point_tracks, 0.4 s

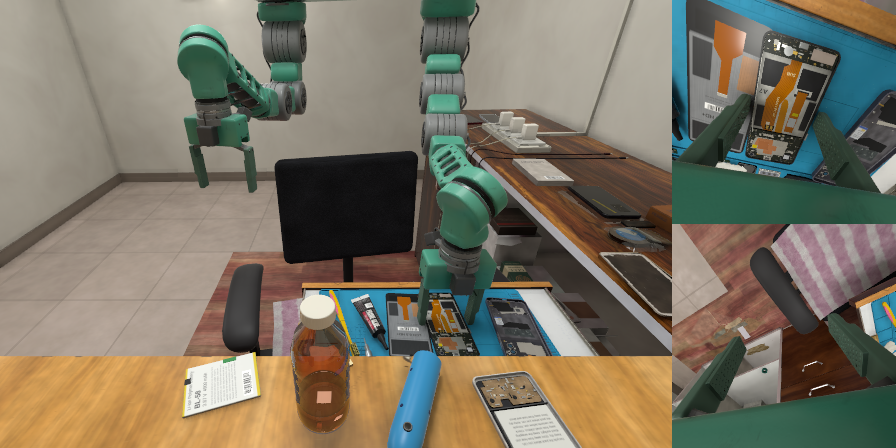R -230 -86 733, 2 87 49, 97 11 -22, 104. L 202 174 640, 0 87 49, 100 -1 2, 78. Base. Camera 1243, -2 -87 -49
0: (215.9, 125.1, 0.673)
1: (200.7, 179.9, 0.746)
2: (253.3, 184.6, 0.719)
10: (455.6, 264.6, 0.580)
11: (470.6, 316.8, 0.640)
12: (418.0, 317.5, 0.639)
base: (0.000, 0.000, 0.000)

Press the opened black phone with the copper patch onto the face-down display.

10: (455.6, 264.7, 0.582)
11: (466.2, 316.9, 0.641)
12: (422.4, 317.4, 0.640)
